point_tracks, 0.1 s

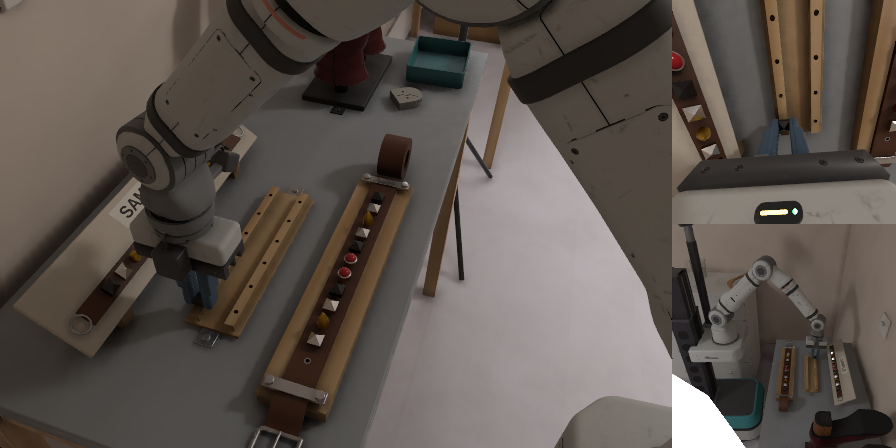R -164 85 707, -2 72 70, 94 24 -23, 15. Camera 586, 1 -72 -70
0: (183.2, 222.1, 0.624)
1: (186.8, 289.6, 0.711)
2: (212.5, 297.3, 0.703)

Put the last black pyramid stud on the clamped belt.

0: (184.0, 213.3, 0.611)
1: (193.0, 284.8, 0.697)
2: (208.0, 289.3, 0.692)
